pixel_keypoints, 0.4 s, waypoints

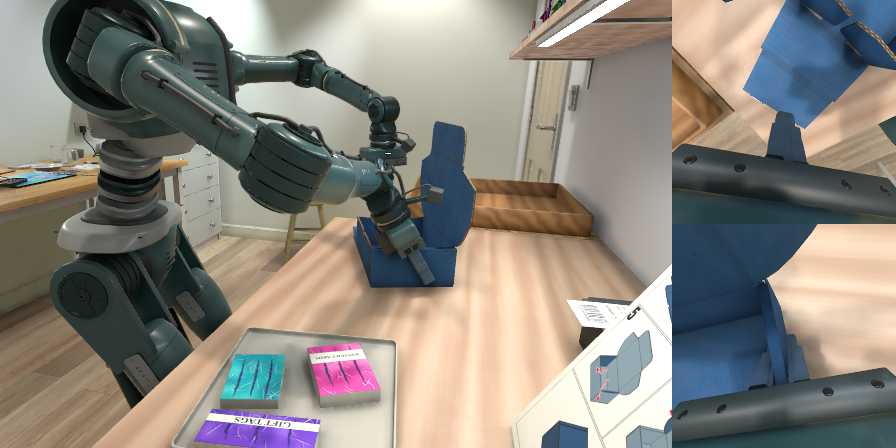R 166 94 841, 50 82 27, 6 28 -96, 9. L 118 -75 1153, 2 95 30, -90 15 -40, 0. Base. Camera 345, 2 -96 -28

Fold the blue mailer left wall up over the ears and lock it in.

R557513506586588500589595507 L544397541539466537546463545 B500500500
